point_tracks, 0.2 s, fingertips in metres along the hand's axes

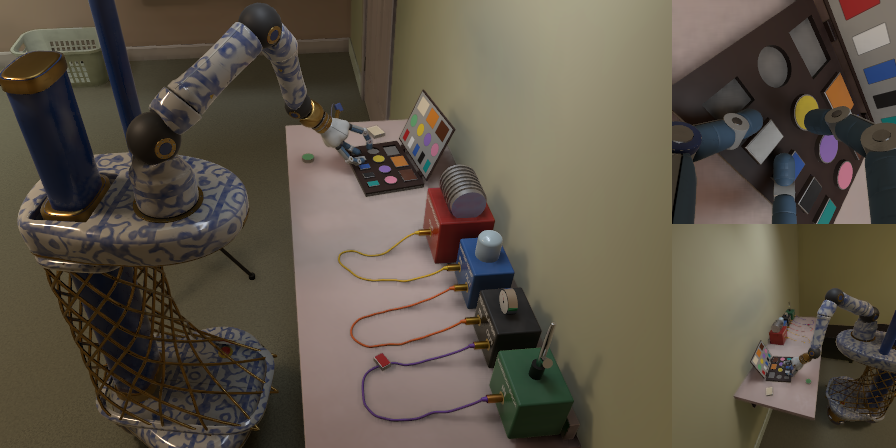R 75 -211 1740, 71 44 55, 52 20 -83, 37, tips 0 -27 146, 23 13 146, -23 14 147. Base. Camera 1002, 0 -76 -65
0: (331.5, 129.6, 1.674)
1: (355.2, 150.4, 1.763)
2: (366.1, 152.2, 1.716)
3 thumb: (0.000, -0.027, 0.146)
4 index: (0.023, 0.013, 0.146)
5 middle: (-0.023, 0.014, 0.147)
base: (0.000, 0.000, 0.000)

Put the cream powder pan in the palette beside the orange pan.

0: (332.2, 125.8, 1.671)
1: (354.1, 146.2, 1.769)
2: (368.7, 148.4, 1.707)
3 thumb: (0.000, -0.038, 0.146)
4 index: (0.033, 0.019, 0.146)
5 middle: (-0.033, 0.019, 0.147)
